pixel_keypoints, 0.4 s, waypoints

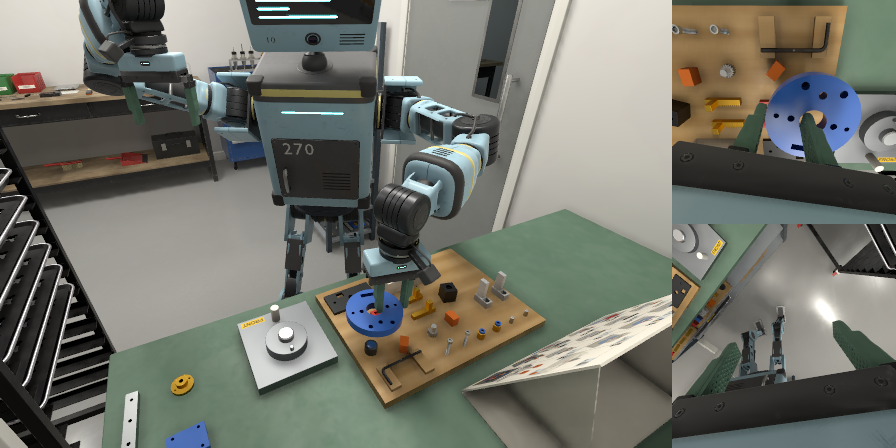R -347 -217 718, 1 85 53, -100 -4 8, 110. L 108 152 677, 0 85 53, -97 13 -20, 41. Base. Camera 603, 0 -85 -53

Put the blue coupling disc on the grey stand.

R316244502363341502303340502 L561538501542617502567611499 B564465447
